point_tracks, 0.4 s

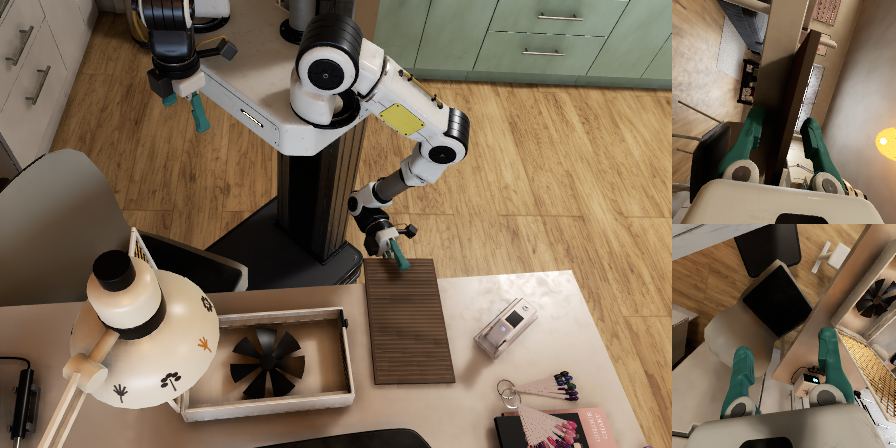R -252 -189 879, -9 58 81, 74 59 -33, 72. L 142 101 1153, 39 77 -51, 9 -58 -81, 40. Camera 984, 9 -58 -81
0: (173.5, 49.8, 0.781)
1: (167.4, 96.5, 0.894)
2: (202.7, 124.7, 0.863)
10: (376.2, 226.6, 1.214)
11: (402.1, 261.8, 1.129)
12: (397.0, 275.6, 1.178)

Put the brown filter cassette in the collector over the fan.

0: (173.4, 49.8, 0.782)
1: (167.3, 96.5, 0.894)
2: (202.7, 124.7, 0.863)
10: (375.6, 226.6, 1.213)
11: (399.7, 266.6, 1.144)
12: (398.0, 271.2, 1.161)
